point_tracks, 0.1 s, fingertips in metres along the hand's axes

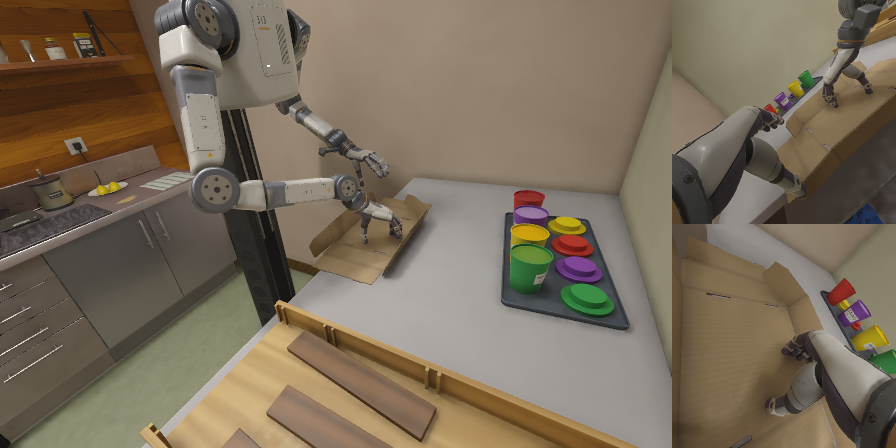R 136 37 937, 14 87 48, 95 -26 19, 79, tips 14 0 124, 21 90 125, 3 97 125, -12 94 122, -28 95 107. L 129 -164 1108, 43 90 8, -52 17 84, 96, tips 14 13 123, 21 -104 125, 4 -106 126, -13 -107 122, -28 -104 102. Base. Camera 512, -13 -87 -48
0: (376.0, 200.1, 0.880)
1: (364.0, 239.3, 0.928)
2: (393.2, 230.9, 0.947)
3 thumb: (0.014, 0.000, 0.124)
4 index: (0.021, 0.090, 0.125)
5 middle: (0.003, 0.097, 0.125)
6 ring: (-0.012, 0.094, 0.122)
7 little: (-0.028, 0.095, 0.107)
10: (356.3, 148.2, 1.099)
11: (360.9, 182.8, 1.157)
12: (380.4, 173.4, 1.060)
13 thumb: (0.014, 0.013, 0.123)
14 index: (0.021, -0.104, 0.125)
15 middle: (0.004, -0.106, 0.126)
16 ring: (-0.013, -0.107, 0.122)
17 little: (-0.028, -0.104, 0.102)
base: (0.000, 0.000, 0.000)

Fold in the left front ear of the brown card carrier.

0: (375.0, 207.2, 0.888)
1: (362.6, 245.5, 0.935)
2: (391.3, 237.9, 0.954)
3 thumb: (0.015, 0.002, 0.125)
4 index: (0.021, 0.093, 0.125)
5 middle: (0.004, 0.094, 0.125)
6 ring: (-0.013, 0.095, 0.122)
10: (357.4, 150.4, 1.101)
11: (361.8, 184.8, 1.159)
12: (381.4, 175.7, 1.062)
14 index: (0.021, -0.106, 0.125)
